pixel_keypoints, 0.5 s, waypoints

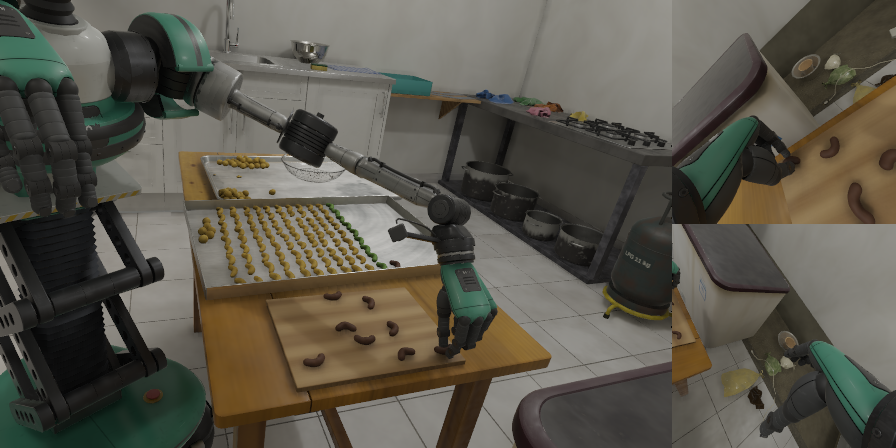R -249 -44 389, -13 90 41, 76 36 -54, 96, tips 15 -12 123, 21 106 124, 4 106 125, -13 107 122, -28 104 102. L 182 200 732, -13 89 43, -33 -45 83, 0, tips 15 -36 125, 16 -57 126, 7 -44 70, -10 -40 62, -21 -39 56. Base. Camera 490, 13 -90 -41

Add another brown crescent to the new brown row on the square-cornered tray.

R192197501187395501243453500 L631579494609667494615678494t501492498i501506498m500500498r500499498l500500499 B500500500
